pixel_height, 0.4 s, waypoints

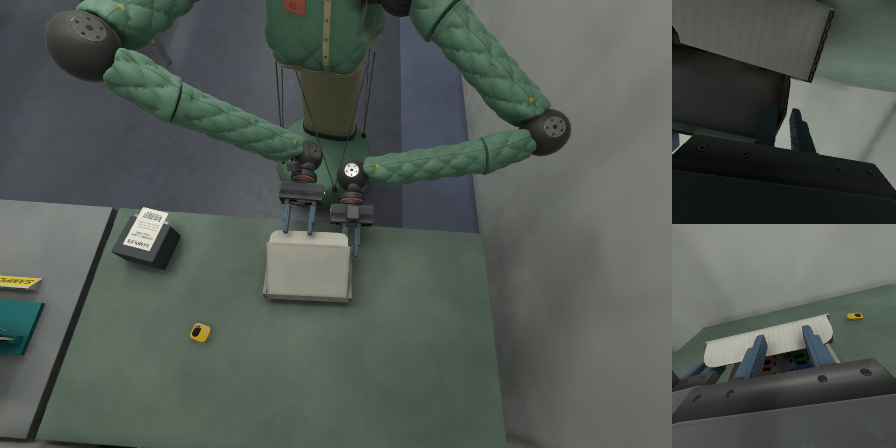R -78 779 326, -7 9 -99, -100 0 8, 50. L 56 818 281, -4 20 -98, 100 5 -3, 18. Base. Camera 922, 2 92 40, 100 -2 0

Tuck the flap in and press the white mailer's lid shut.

R297228143500500500500 L363236123509509472503 B499500500
